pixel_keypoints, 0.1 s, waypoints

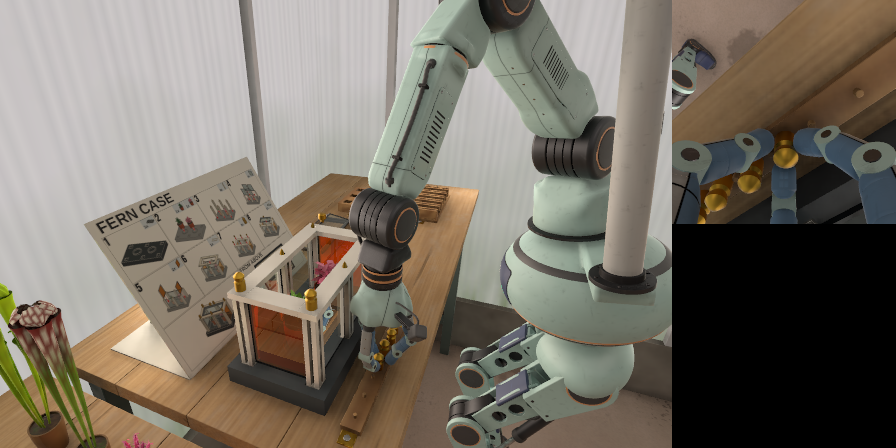R 72 220 642, 2 91 41, -100 0 6, 17, tips 0 -17 146, 14 8 147, -14 8 147. Base. Camera 504, -2 -91 -42

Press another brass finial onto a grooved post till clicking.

R544607498548696501536695499t500504500i496498500m504498500 B500500500
